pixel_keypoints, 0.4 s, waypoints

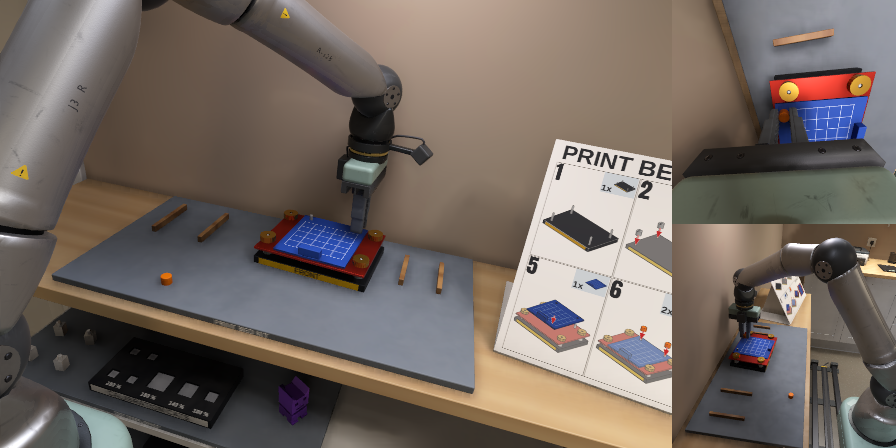R 40 -2 755, -9 88 46, -33 41 -85, 15. Camera 1261, 9 -88 -46

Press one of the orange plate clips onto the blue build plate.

R531401503524495494522502511
